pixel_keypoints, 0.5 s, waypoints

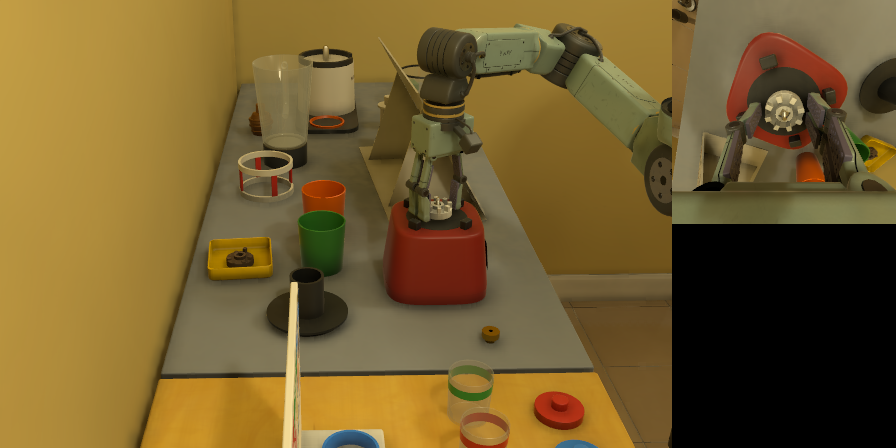R 165 -35 1315, 0 90 44, -87 22 -44, 58. Base. Camera 700, 0 -90 -45

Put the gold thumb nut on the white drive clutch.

R625327455631431461593443454 B499500500
